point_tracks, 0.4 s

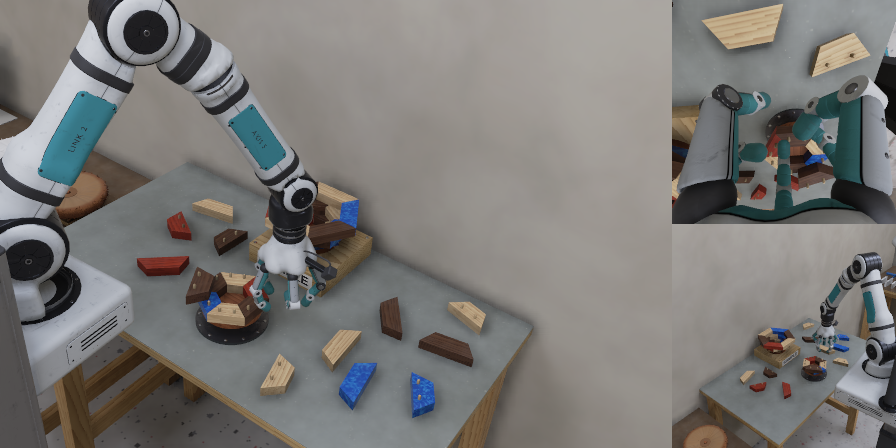R -97 140 1415, -9 81 58, -99 -11 -1, 61, tips 0 -39 146, 26 -8 108, 23 31 147, -23 31 146, -25 -9 108. Base. Camera 1048, 8 -81 -58
0: (287.3, 246.8, 1.346)
1: (305.2, 299.1, 1.416)
2: (262.7, 294.5, 1.415)
3: (0.000, -0.039, 0.146)
4: (0.026, -0.008, 0.108)
5: (0.023, 0.031, 0.147)
6: (-0.023, 0.031, 0.146)
7: (-0.025, -0.009, 0.108)
base: (0.000, 0.000, 0.000)

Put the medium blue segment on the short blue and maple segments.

0: (339.5, 274.1, 1.339)
1: (355.4, 324.9, 1.409)
2: (312.6, 321.1, 1.408)
6: (-0.022, 0.032, 0.147)
7: (-0.026, -0.009, 0.109)
